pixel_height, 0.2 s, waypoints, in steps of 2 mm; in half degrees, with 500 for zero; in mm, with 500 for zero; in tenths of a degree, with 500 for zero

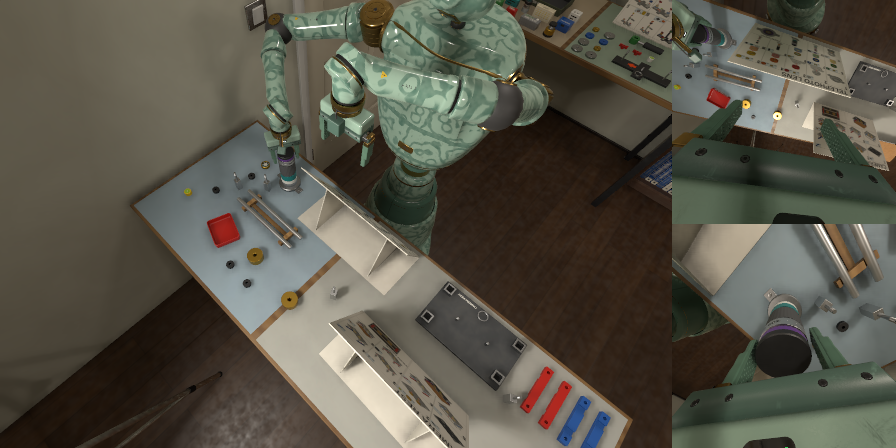R -154 1005 826, 1 100 0, -95 1 -31, 69. L 35 648 565, 0 100 0, 75 0 -66, 110. Base. Camera 1941, 2 87 49, 100 -2 0

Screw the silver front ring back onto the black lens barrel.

R285156468500500500450 L344146647 B500500500
